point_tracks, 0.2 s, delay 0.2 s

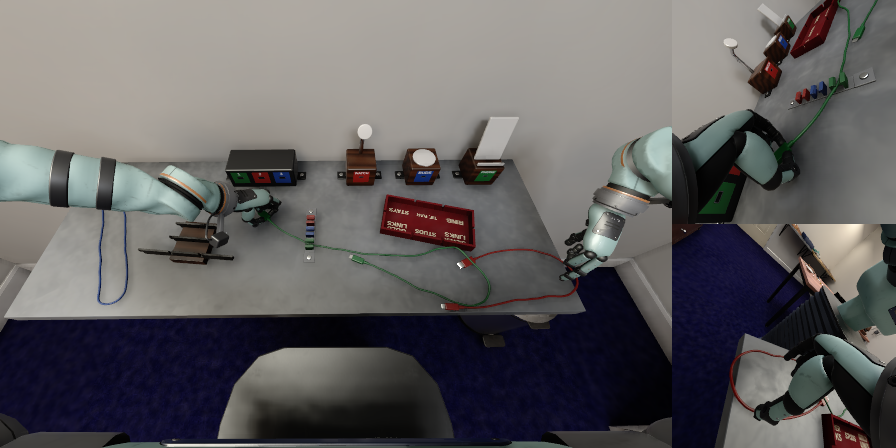R 447 67 496, 0 50 86, -51 74 -43, 49, tips 13 -3 104, 13 81 105, 5 36 63. L -158 -13 585, 4 48 88, -74 60 -29, 3, tips 15 -29 89, 15 -52 91, 5 -38 52. Base. Head 0 50. Camera 514, 0 -51 -86
0: (627.6, 227.2, 0.393)
1: (568.9, 243.9, 0.511)
2: (564.5, 272.5, 0.482)
3: (0.013, -0.003, 0.104)
4: (0.013, 0.081, 0.105)
5: (0.005, 0.036, 0.063)
10: (247.6, 185.4, 0.480)
11: (261.5, 220.5, 0.582)
12: (269.7, 214.5, 0.588)
13: (0.015, -0.029, 0.089)
14: (0.015, -0.052, 0.091)
15: (0.005, -0.038, 0.052)
base: (0.000, 0.000, 0.000)
head: (-0.002, 0.871)

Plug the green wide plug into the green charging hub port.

0: (627.6, 227.1, 0.393)
1: (568.9, 243.8, 0.512)
2: (564.6, 272.4, 0.482)
10: (214.2, 168.6, 0.490)
11: (241.4, 202.9, 0.595)
12: (249.4, 199.6, 0.595)
13: (0.017, -0.047, 0.080)
14: (0.021, -0.031, 0.072)
15: (0.005, -0.037, 0.053)
